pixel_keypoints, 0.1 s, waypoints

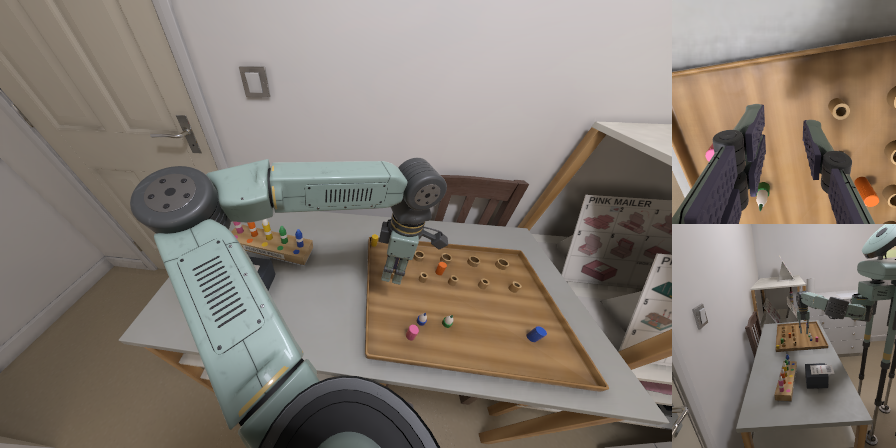R 140 112 550, -1 74 67, 28 -64 71, 30. Base. Camera 581, 0 -74 -67

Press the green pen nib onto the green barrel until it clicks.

R590533475576596477577571479 B500500500
